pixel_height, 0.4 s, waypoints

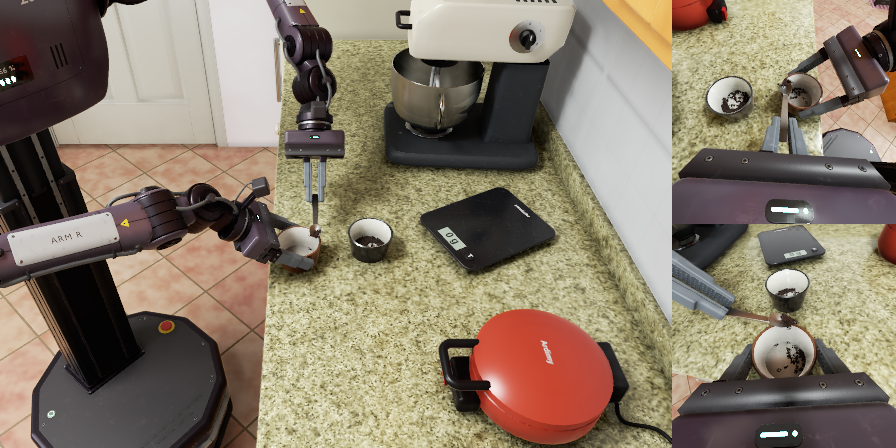R -54 727 730, 75 62 23, 30 0 -96, 83. L -26 681 816, 2 71 -70, -100 0 -3, 11. Camera 762, 1 68 74, 100 -2 0

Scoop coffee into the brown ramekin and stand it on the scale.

R298244035500500500487 L309194088516510512489
